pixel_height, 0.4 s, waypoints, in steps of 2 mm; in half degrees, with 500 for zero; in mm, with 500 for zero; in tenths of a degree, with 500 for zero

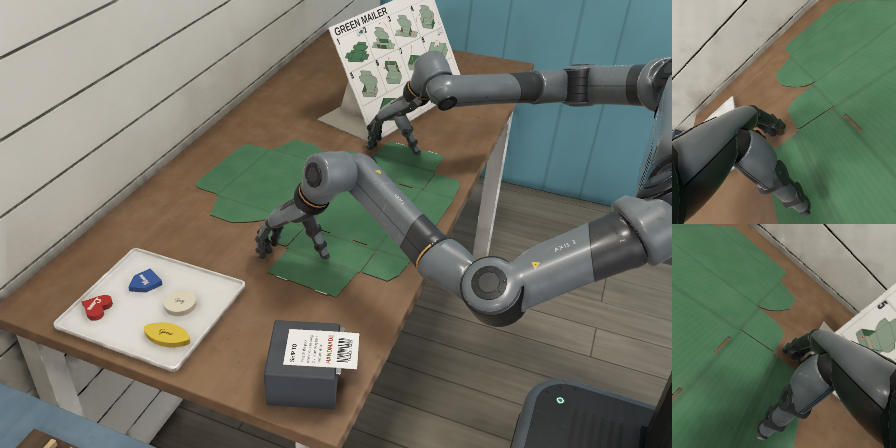R 144 868 1475, 12 99 -7, -85 14 50, 96, tips 17 -13 122, 29 106 123, 6 107 125, -18 107 121. L -72 868 1078, 12 99 -6, 90 -14 -41, 96, tips 17 13 122, 29 -106 123, 6 -107 125, -18 -107 121. Base. Camera 1682, 0 60 80, 100 -1 0

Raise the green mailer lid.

R393152397500500500500t500500500i500500500m500500500r500500500 L297256397t500500500 B500500500
